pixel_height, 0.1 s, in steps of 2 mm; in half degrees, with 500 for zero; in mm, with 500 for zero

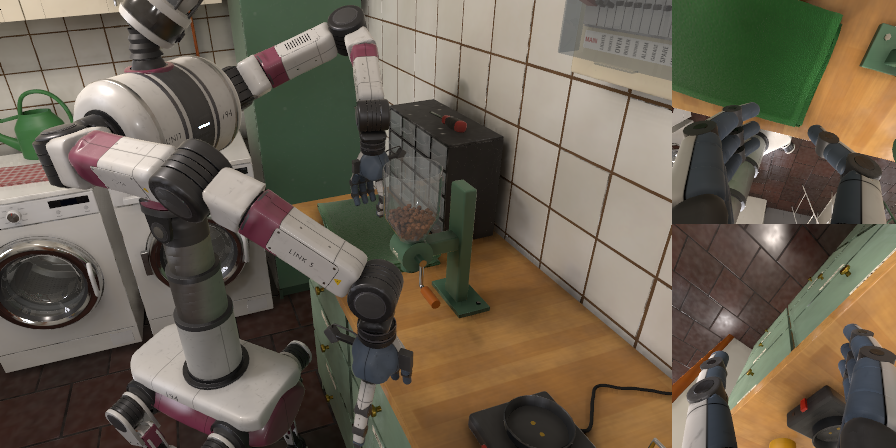R 33 676 586, 0 100 0, 47 0 88, 126, tips 0 -75 145, 23 74 147, 0 74 147, -23 74 147. L 59 577 1122, -2 100 6, 45 6 -89, 55, tips 0 37 145, 23 -36 147, 0 -36 147, -23 -36 147. Camera 1640, -3 49 87, 100 6 0

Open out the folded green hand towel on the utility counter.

R378401482 L366224508500516500501t500500500i500500500m500500500r500499500
